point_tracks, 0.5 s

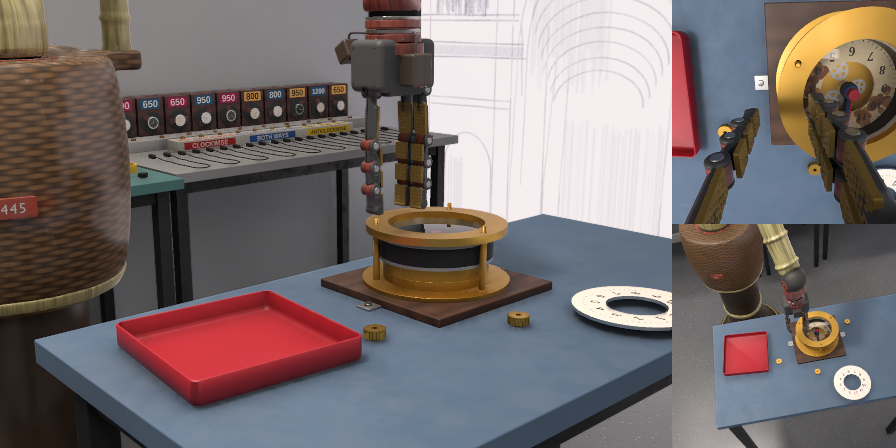R 68 -36 999, 2 97 22, 75 -16 64, 47. Camera 334, -1 -97 -23
0: (392.0, 90.3, 0.972)
1: (371.7, 196.2, 0.977)
2: (411.6, 188.5, 1.020)

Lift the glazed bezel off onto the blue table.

0: (392.7, 95.9, 0.983)
1: (372.2, 200.5, 0.990)
2: (412.4, 192.6, 1.032)
